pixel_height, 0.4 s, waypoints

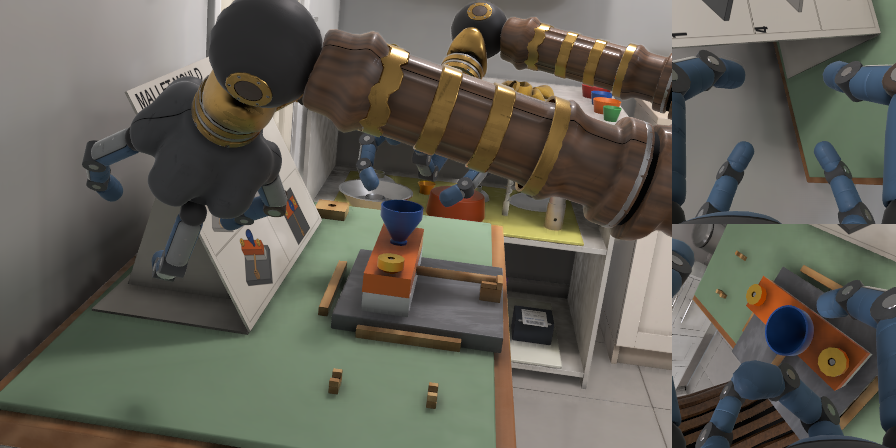R 122 320 1114, -34 64 -69, 29 77 57, 60, tips 0 -105 179, 52 0 179, 0 -26 114, -52 0 179. L -138 279 846, -34 65 68, 94 25 22, 99, tips 0 59 179, 59 0 179, 0 -59 179, -59 0 179. Camera 470, 3 32 95, 100 -8 0

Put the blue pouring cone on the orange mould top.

R406128223500499501500i500500500m500500500r500500500 L173202191500500500501t500500500i500500500m501500500r500500500
